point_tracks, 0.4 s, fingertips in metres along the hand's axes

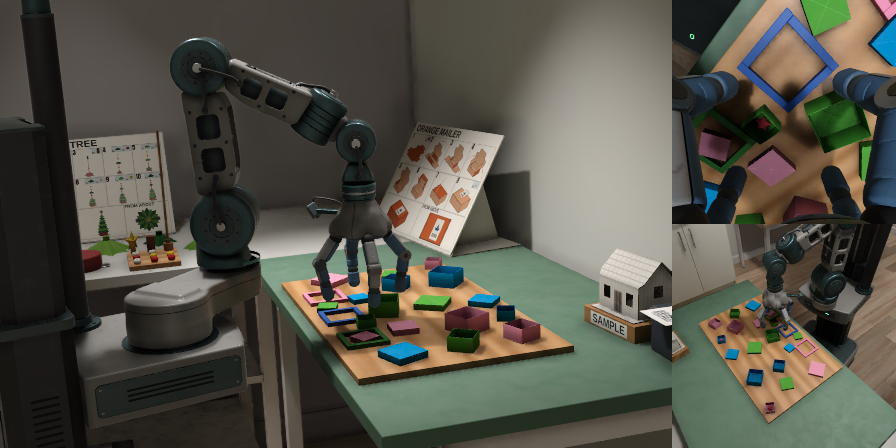R 49 112 1638, 6 98 21, 97 -10 22, 110, tips 0 -63 158, 66 0 158, 0 66 158, -66 0 158. Base. Camera 535, -6 -98 -21
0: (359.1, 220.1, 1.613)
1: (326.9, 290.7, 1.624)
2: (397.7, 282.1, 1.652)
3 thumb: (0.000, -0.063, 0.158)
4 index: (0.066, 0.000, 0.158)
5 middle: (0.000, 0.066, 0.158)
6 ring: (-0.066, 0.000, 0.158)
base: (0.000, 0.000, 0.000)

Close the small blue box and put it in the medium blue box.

0: (358.2, 218.5, 1.638)
1: (338.8, 288.9, 1.639)
2: (383.9, 278.9, 1.686)
3 thumb: (0.000, -0.044, 0.158)
4 index: (0.049, 0.000, 0.158)
5 middle: (0.000, 0.049, 0.158)
6 ring: (-0.049, 0.000, 0.158)
